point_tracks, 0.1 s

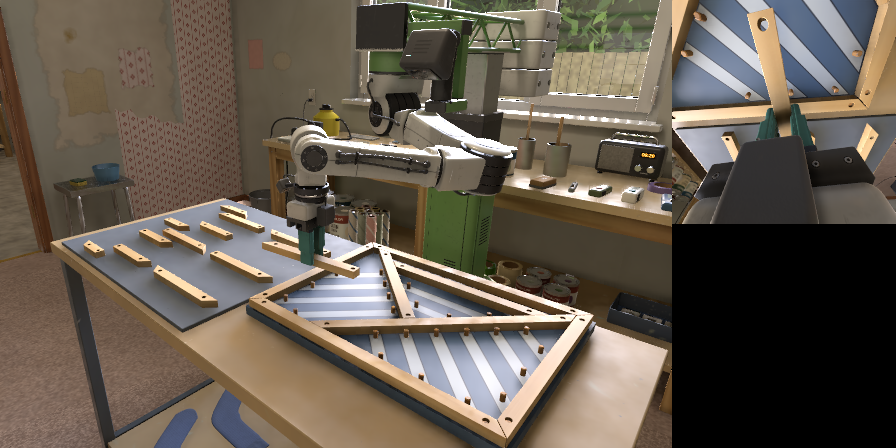R -49 65 930, -1 94 35, -58 28 -76, 21. Base. Camera 468, 0 -94 -35
0: (310.3, 198.9, 0.888)
1: (317.1, 251.6, 0.946)
2: (304.6, 258.3, 0.914)
base: (0.000, 0.000, 0.000)

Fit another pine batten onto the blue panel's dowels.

0: (320.6, 203.8, 0.862)
1: (322.0, 259.1, 0.913)
2: (319.6, 263.3, 0.895)
